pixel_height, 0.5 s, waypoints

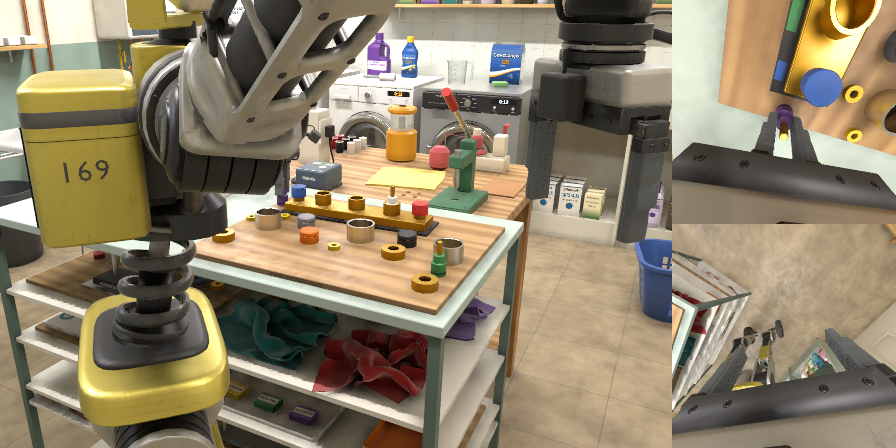R 213 168 511, 0 100 0, 33 0 -95, 110. L -133 430 1435, 0 100 0, -39 0 -92, 20. Base. Camera 482, 0 34 94, 100 0 0

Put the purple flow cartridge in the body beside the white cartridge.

L281175084500500500480 B500500500
